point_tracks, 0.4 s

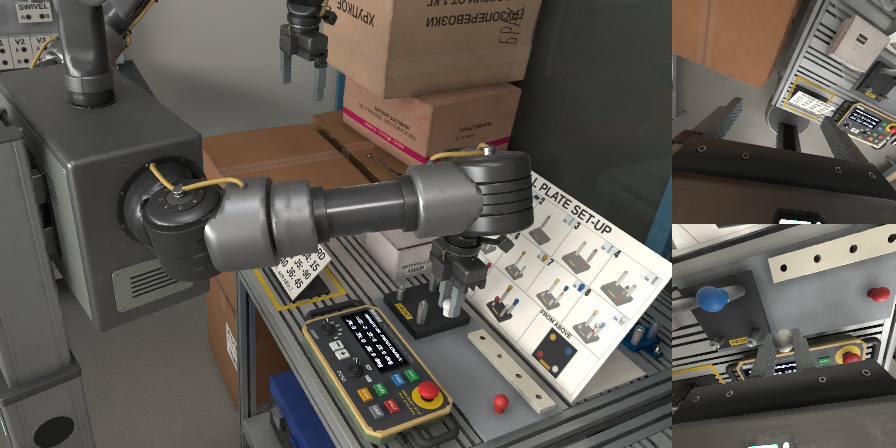R 212 152 1193, -6 84 53, 43 50 -75, 23. L -73 -297 1377, -6 85 53, 61 45 -65, 110. Base. Camera 862, 6 -85 -53
0: (459.0, 251.5, 1.129)
1: (442.2, 297.6, 1.209)
2: (455.2, 311.3, 1.177)
10: (302.8, 29.0, 1.314)
11: (318.7, 94.9, 1.335)
12: (284.1, 75.9, 1.420)
base: (0.000, 0.000, 0.000)

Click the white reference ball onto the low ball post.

0: (436.2, 225.4, 1.159)
1: (424.1, 275.4, 1.230)
2: (429.8, 281.4, 1.215)
10: (302.8, 29.1, 1.314)
11: (318.7, 94.9, 1.335)
12: (284.1, 76.0, 1.420)
